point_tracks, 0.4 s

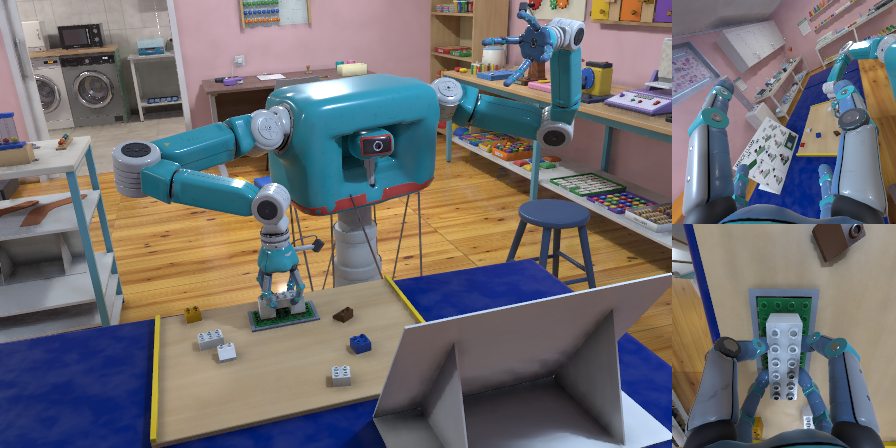R -114 156 1235, 7 92 38, -50 36 -79, 41, tips 0 -27 122, 28 0 122, 0 27 122, -28 0 121. L 386 -376 1254, -74 35 -57, -67 -42 61, 126, tips 0 73 123, 73 0 123, 0 -73 123, -73 0 123. Base. Camera 658, -6 -93 -37
0: (275.3, 245.4, 1.189)
1: (289.3, 289.9, 1.259)
2: (273.0, 303.2, 1.211)
3: (0.000, -0.027, 0.122)
4: (0.028, 0.000, 0.122)
5: (0.000, 0.027, 0.122)
6: (-0.028, 0.000, 0.121)
10: (543.1, 39.8, 1.323)
11: (485.5, 41.2, 1.298)
12: (543.6, 57.7, 1.209)
13: (0.000, 0.073, 0.123)
14: (0.073, 0.000, 0.123)
15: (0.000, -0.073, 0.123)
16: (-0.073, 0.000, 0.123)
base: (0.000, 0.000, 0.000)

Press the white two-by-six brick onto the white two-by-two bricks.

0: (274.9, 243.7, 1.186)
1: (289.5, 287.6, 1.259)
2: (271.7, 302.1, 1.207)
3: (0.000, -0.031, 0.122)
4: (0.031, 0.000, 0.122)
5: (0.000, 0.031, 0.122)
6: (-0.031, 0.000, 0.122)
10: (543.2, 39.7, 1.321)
11: (485.5, 41.2, 1.296)
12: (543.7, 57.7, 1.208)
